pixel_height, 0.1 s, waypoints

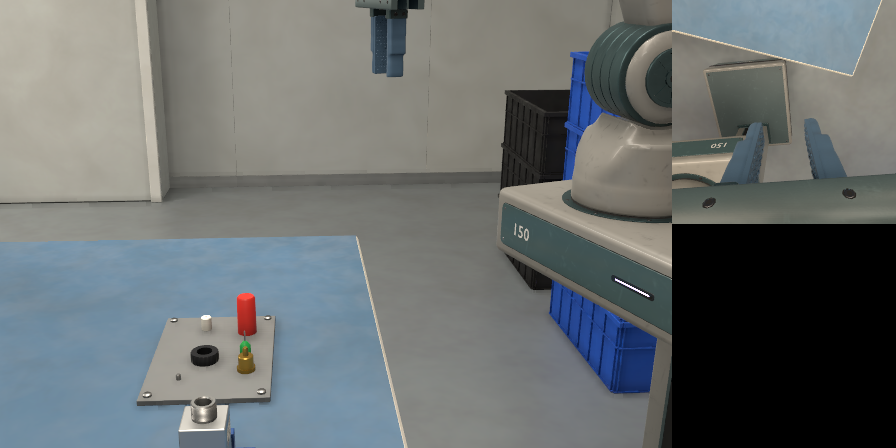R 67 109 1015, 0 100 0, -37 0 93, 35. Camera 395, 0 31 95, 100 0 0

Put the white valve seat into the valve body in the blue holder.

R341103246500500500489
